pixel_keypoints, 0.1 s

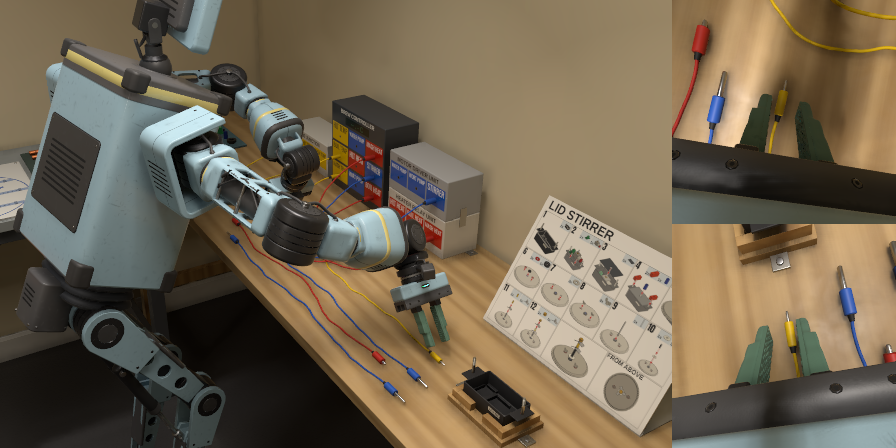R 201 228 1546, 31 95 -8, -86 25 -44, 26. L -145 -42 2054, -29 53 80, 85 -24 46, 26. Base. Camera 970, 0 -88 -47

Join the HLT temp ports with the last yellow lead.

R579590504606671502590680504 L455441503450477502438482504
